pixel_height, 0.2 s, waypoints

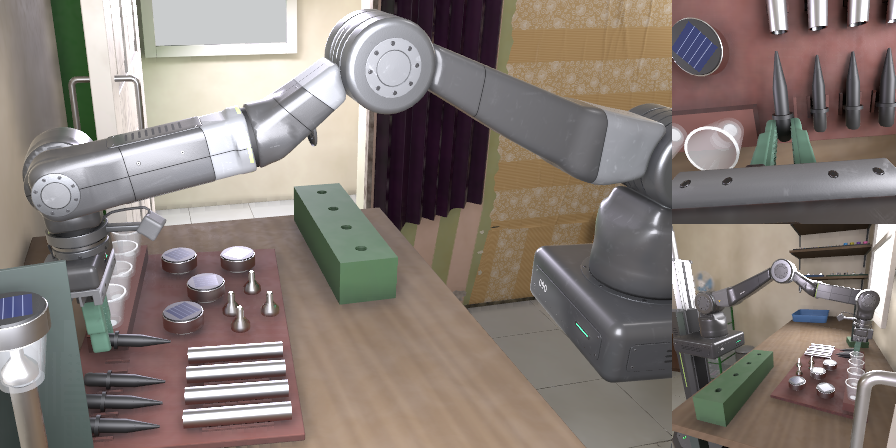R -283 473 746, 8 100 1, 15 0 -99, 15. Camera 527, 1 39 92, 100 -1 0

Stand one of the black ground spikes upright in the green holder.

R127310078497498505485
